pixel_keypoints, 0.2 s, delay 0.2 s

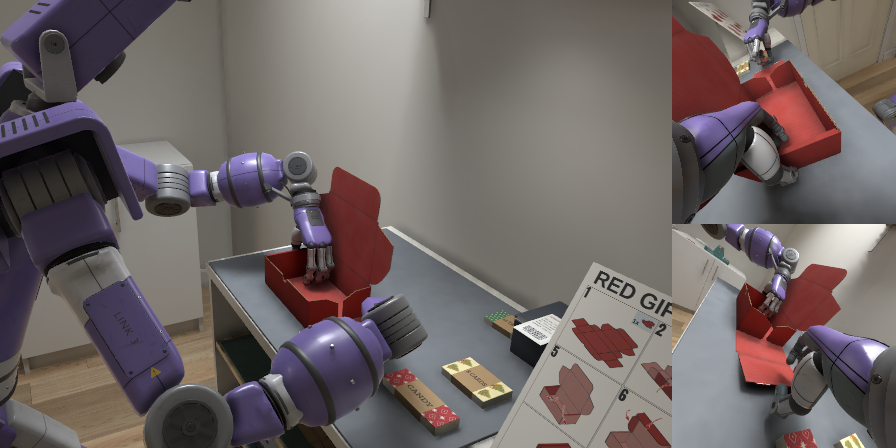R 62 206 998, -1 72 69, 1 -69 72, 21, tips 17 22 106, 17 72 107, 6 44 74, -10 40 67. L -71 103 1260, -20 92 34, -54 -39 75, 42, tips 15 -18 124, 21 -76 126, 4 -74 125, -13 -76 122. Base. Camera 1411, 2 -93 -37

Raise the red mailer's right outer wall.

R539617500536702497535668501t500500500i500500500m500500500r500500500 L476498501458564503473587500t501495500i500500500m500487503r501500500 B500500500
